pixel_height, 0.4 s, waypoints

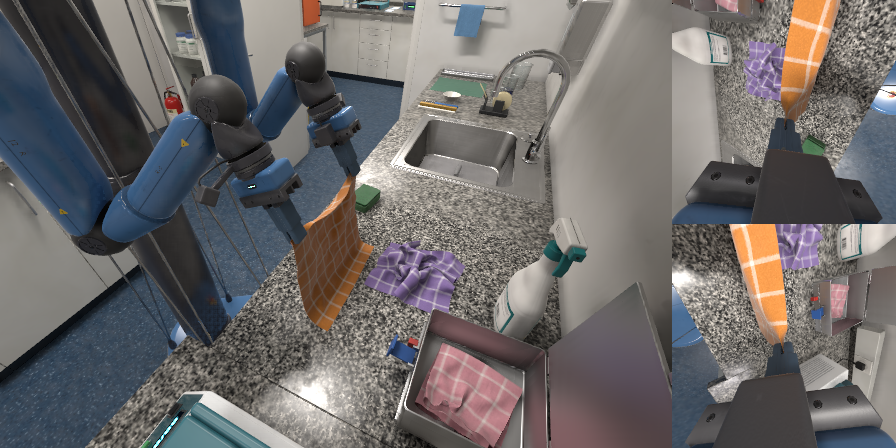R -66 356 378, 42 88 -21, 79 -47 -39, 3. L 37 357 584, 42 88 -21, -79 47 39, 2. Base. Camera 580, 0 66 75, 100 -1 0

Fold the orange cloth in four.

R268245166509500519501 L326183165509500519498 B500500500
